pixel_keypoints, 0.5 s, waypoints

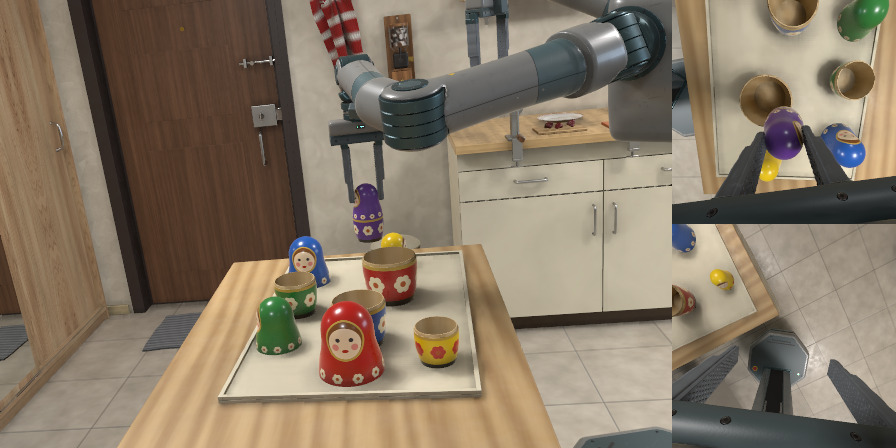R 374 -381 1631, 11 95 29, 64 -29 71, 128. L 64 -62 1446, 10 95 30, -99 11 -3, 51. Base. Camera 1461, -11 -95 -29

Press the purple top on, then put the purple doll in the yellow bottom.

R649188500 L560402350549498353581493353 B500500500
